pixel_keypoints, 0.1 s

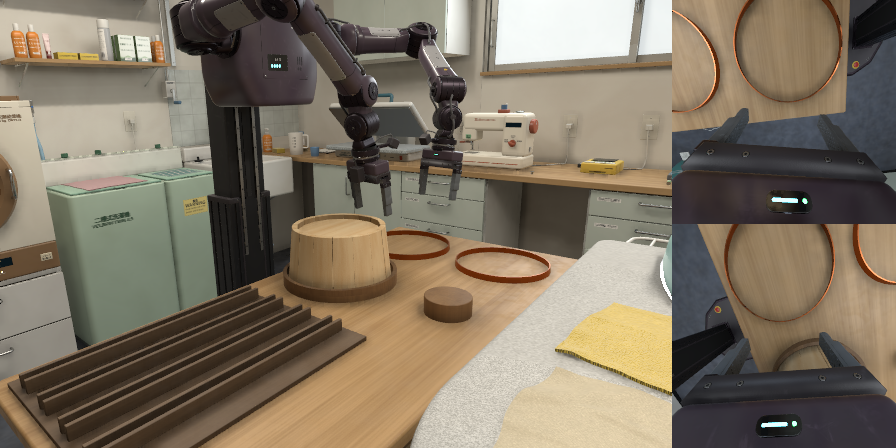R 92 -43 1188, 15 93 35, 60 19 -77, 100. L 285 -87 1328, -10 98 16, -60 -19 78, 100. Base. Camera 401, -3 -97 -26

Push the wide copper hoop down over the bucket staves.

R530429511521490511553504511 L605412510584469510616479510 B500500500
